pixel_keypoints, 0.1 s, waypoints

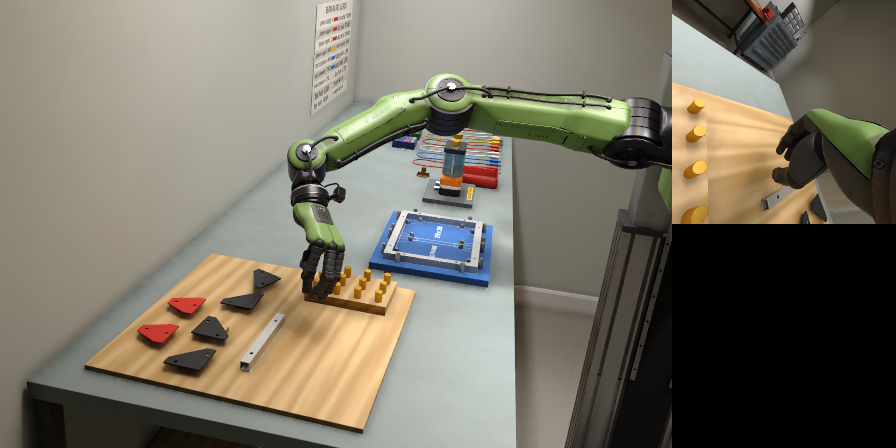R -38 106 1143, -27 96 6, 51 20 -84, 19, tips 15 30 124, 24 65 125, 6 64 125, -10 41 65. Base. Camera 592, 7 -93 -36

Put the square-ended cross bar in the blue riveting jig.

R486501476457601478463611469t500500500i500500500m501500500r500500499 B501500501
